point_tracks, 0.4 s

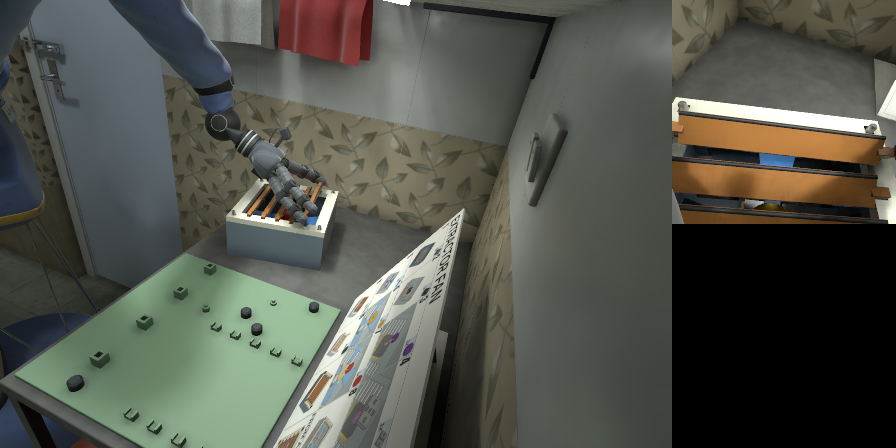R -49 -66 880, 78 60 18, -12 42 -90, 152, tips 0 -106 167, 15 101 171, -15 106 169. Base. Camera 521, 11 -86 -50
0: (273.5, 163.1, 0.858)
1: (319.9, 183.3, 0.957)
2: (307.6, 209.4, 0.803)
3: (0.000, -0.106, 0.167)
4: (0.015, 0.101, 0.171)
5: (-0.015, 0.106, 0.169)
base: (0.000, 0.000, 0.000)

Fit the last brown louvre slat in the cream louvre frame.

0: (273.6, 165.2, 0.863)
1: (319.8, 184.7, 0.963)
2: (308.2, 210.6, 0.808)
3: (0.000, -0.103, 0.169)
5: (-0.015, 0.101, 0.171)
